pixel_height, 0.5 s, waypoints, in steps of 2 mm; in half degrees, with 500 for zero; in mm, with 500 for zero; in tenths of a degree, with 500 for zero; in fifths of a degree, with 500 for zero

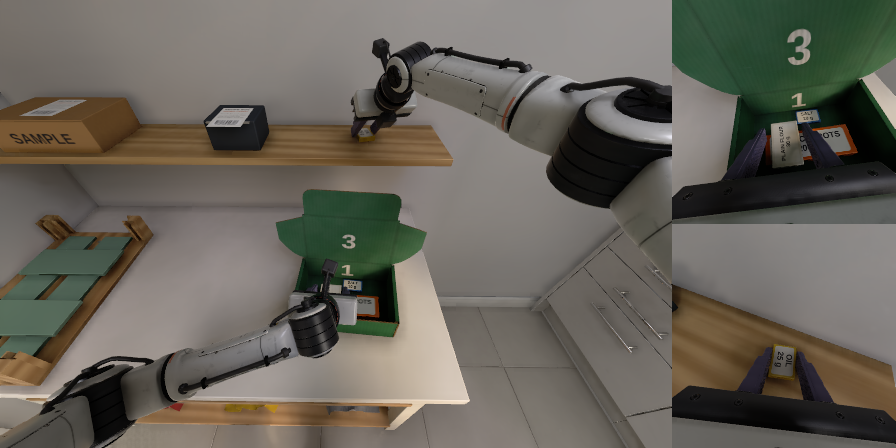R 76 277 653, -18 70 69, 97 0 25, 44. L -16 552 329, 6 73 68, 100 0 -9, 65. Base. Head 0 44. Camera 1376, 0 69 72, 100 0 0

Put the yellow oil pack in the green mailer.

R363129549500500500495 L307265451467503465487 B500500500
